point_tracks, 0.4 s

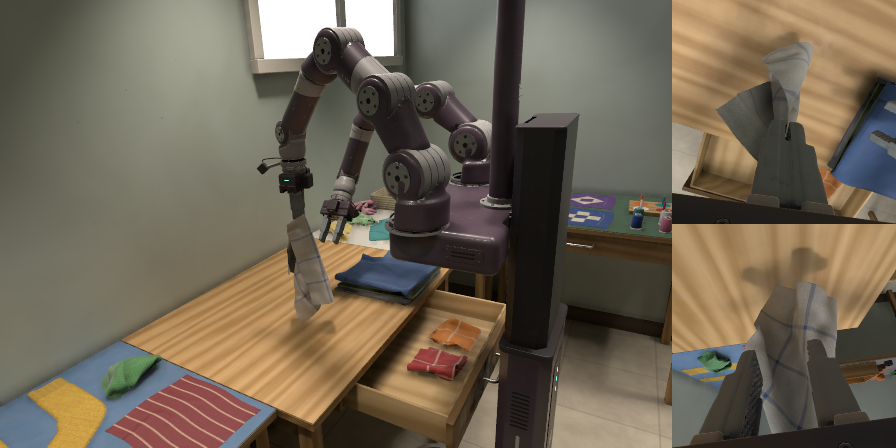R -21 45 1384, -27 90 -34, 88 9 -46, 37. L -102 -26 1221, 7 94 33, 37 -33 87, 2. Base. Camera 1485, -7 -94 -32
0: (338.6, 203.5, 1.425)
1: (320.3, 236.7, 1.397)
2: (336.3, 238.6, 1.371)
10: (293.4, 170.6, 1.182)
11: (299.5, 212.4, 1.231)
12: (295.9, 214.9, 1.212)
base: (0.000, 0.000, 0.000)

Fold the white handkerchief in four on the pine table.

0: (338.7, 203.5, 1.425)
1: (320.4, 236.7, 1.397)
2: (336.4, 238.6, 1.371)
10: (292.3, 170.2, 1.187)
11: (297.4, 211.7, 1.237)
12: (295.8, 214.4, 1.215)
